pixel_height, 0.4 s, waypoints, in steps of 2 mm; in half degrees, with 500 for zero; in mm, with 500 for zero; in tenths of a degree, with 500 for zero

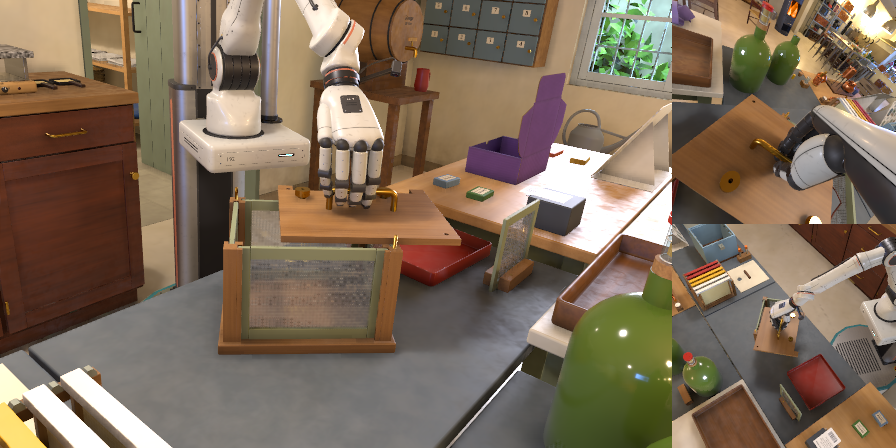R 71 333 956, 6 100 6, 20 5 -98, 0, tips 22 56 176, 30 77 178, 6 72 177, -18 74 172, -40 74 155. Base. Camera 1282, 3 38 92, 100 -8 0

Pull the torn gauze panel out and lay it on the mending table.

R359194474500500500527t500485501i500514500m500518501r500514500l500518500 B500500500
